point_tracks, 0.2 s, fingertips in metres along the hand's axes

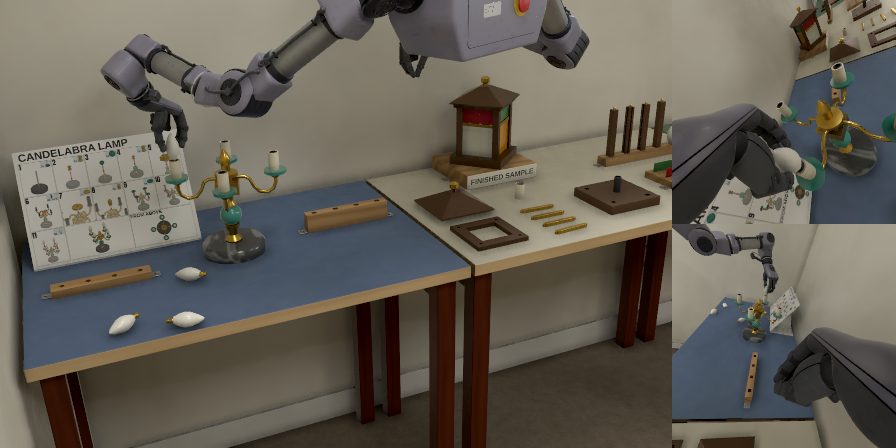R 209 -402 2037, 0 100 8, -100 0 1, 0, tips 15 41 124, 21 52 125, 5 49 125, -12 41 60, -27 39 55. L -392 -190 1839, 5 92 40, -53 36 -77, 30, tips 8 -25 123, 23 -71 126, 5 -68 125, -12 -43 56, -28 -40 51. Base. Camera 831, -5 -92 -40
0: (414.2, 25.2, 2.028)
1: (417.6, 71.3, 2.037)
2: (410.0, 71.3, 2.037)
3 thumb: (0.015, 0.041, 0.124)
4 index: (0.021, 0.052, 0.125)
5 middle: (0.005, 0.049, 0.125)
6 ring: (-0.012, 0.041, 0.060)
7 little: (-0.027, 0.039, 0.055)
10: (164.3, 94.3, 1.792)
11: (163.6, 146.6, 1.820)
12: (178.2, 140.8, 1.858)
13 thumb: (0.008, -0.025, 0.123)
14 index: (0.023, -0.071, 0.126)
15 middle: (0.005, -0.068, 0.125)
16 ring: (-0.012, -0.043, 0.056)
17 little: (-0.028, -0.040, 0.051)
base: (0.000, 0.000, 0.000)

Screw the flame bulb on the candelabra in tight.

0: (414.3, 25.2, 2.027)
1: (417.6, 71.3, 2.037)
2: (410.1, 71.3, 2.037)
3 thumb: (0.016, 0.045, 0.123)
4 index: (0.021, 0.049, 0.124)
5 middle: (0.005, 0.049, 0.124)
6 ring: (-0.011, 0.041, 0.060)
10: (164.4, 94.3, 1.792)
11: (161.9, 147.3, 1.816)
12: (180.0, 140.1, 1.863)
13 thumb: (0.014, -0.018, 0.124)
14 index: (0.023, -0.074, 0.126)
15 middle: (0.005, -0.076, 0.125)
16 ring: (-0.012, -0.040, 0.063)
17 little: (-0.027, -0.038, 0.056)
